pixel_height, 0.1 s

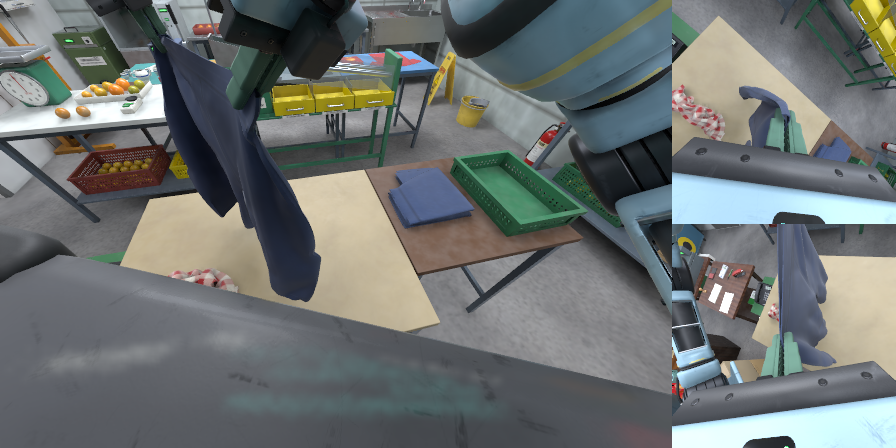R -94 90 250, -66 72 24, 62 32 72, 4. L -308 95 502, -11 87 48, 76 -23 60, 3. Base. Camera 636, 0 77 64, 100 0 0

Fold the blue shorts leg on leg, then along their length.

R224098545490503503502 L163041539500507503497 B500500500
